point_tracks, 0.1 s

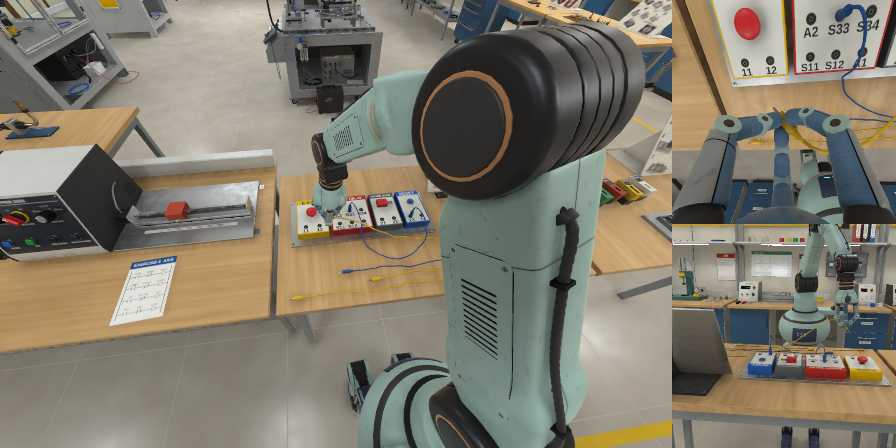R -23 -21 684, -7 55 83, 88 42 -21, 8, tips 0 -11 142, 12 3 143, -12 3 143. Base. Camera 715, 0 -58 -81
0: (329.1, 189.6, 0.585)
1: (323.4, 214.2, 0.687)
2: (331.4, 218.0, 0.682)
3: (0.000, -0.011, 0.142)
4: (0.012, 0.003, 0.143)
5: (-0.012, 0.003, 0.143)
base: (0.000, 0.000, 0.000)

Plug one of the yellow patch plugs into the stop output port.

0: (318.7, 182.7, 0.595)
1: (321.1, 211.0, 0.694)
2: (326.6, 213.2, 0.686)
3: (0.000, -0.010, 0.143)
4: (0.004, 0.002, 0.140)
5: (-0.004, 0.002, 0.140)
